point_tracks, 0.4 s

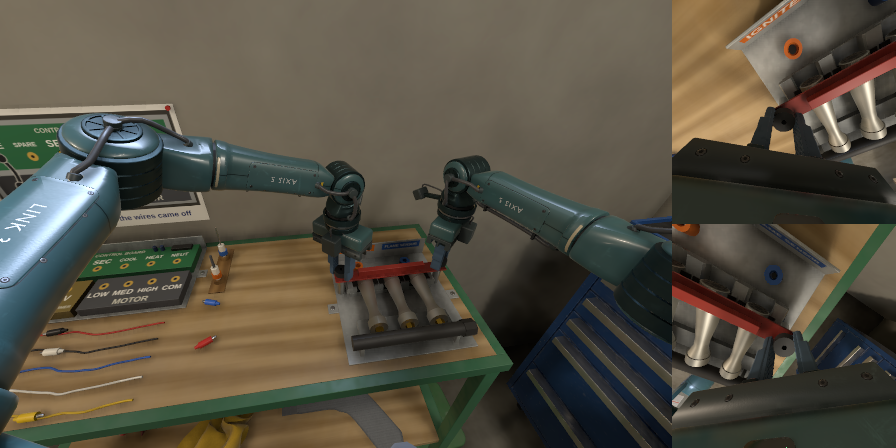R 232 80 616, -1 81 58, 64 -44 63, 26. L 12 100 588, 0 82 58, 82 33 -47, 27. Base. Head 12 36. Camera 495, 0 -81 -58
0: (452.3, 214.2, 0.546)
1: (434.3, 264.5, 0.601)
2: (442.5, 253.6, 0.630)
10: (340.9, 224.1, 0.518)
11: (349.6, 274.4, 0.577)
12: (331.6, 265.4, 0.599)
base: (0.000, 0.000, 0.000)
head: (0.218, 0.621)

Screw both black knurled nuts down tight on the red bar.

0: (454.0, 215.6, 0.544)
1: (430.4, 259.2, 0.616)
2: (449.2, 261.0, 0.612)
10: (341.1, 224.3, 0.518)
11: (339.8, 277.1, 0.570)
12: (340.2, 263.5, 0.603)
head: (0.215, 0.621)
